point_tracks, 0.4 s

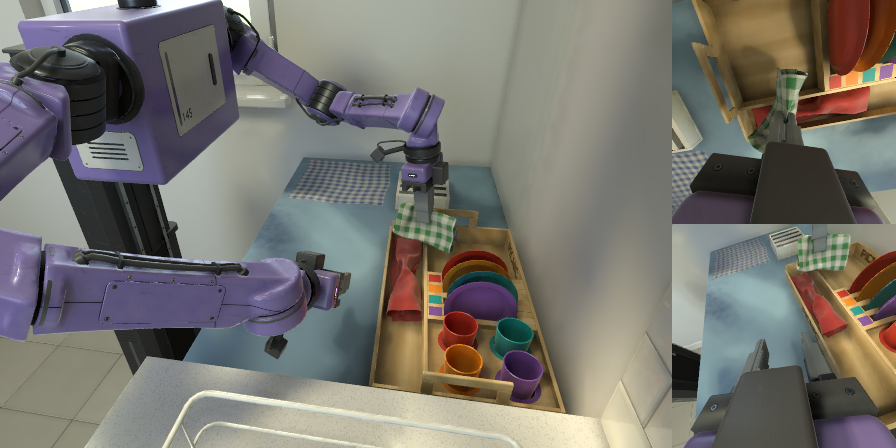R -13 88 696, 31 2 95, 94 17 -31, 48. L 181 -18 865, 14 87 47, -53 47 -71, 4. Base. Camera 1405, -2 -84 -54
0: (298.8, 285.4, 0.582)
1: (308.2, 272.3, 0.706)
2: (346.8, 280.9, 0.686)
10: (421.5, 158.8, 0.808)
11: (421.5, 216.9, 0.857)
12: (426.1, 211.5, 0.874)
base: (0.000, 0.000, 0.000)

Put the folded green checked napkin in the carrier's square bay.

0: (298.8, 285.5, 0.582)
1: (308.1, 272.3, 0.706)
2: (346.7, 281.0, 0.686)
10: (457.8, 166.3, 0.801)
11: (459.5, 223.6, 0.851)
12: (459.7, 217.4, 0.871)
